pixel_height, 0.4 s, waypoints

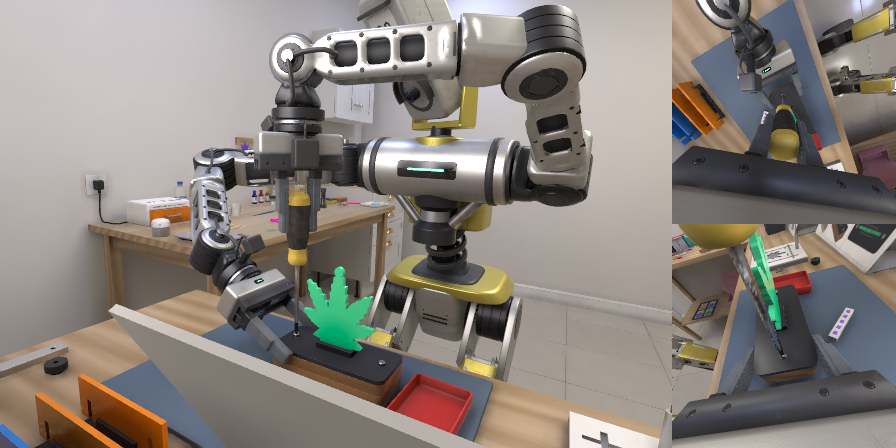R -42 270 523, 74 50 -45, -51 0 -86, 76. L -50 98 528, 1 100 1, 94 -1 35, 29. Base. Camera 314, 1 18 98, 100 -3 0

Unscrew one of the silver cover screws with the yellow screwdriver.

R300340044500500499490 L296222217500608500490 B500500500
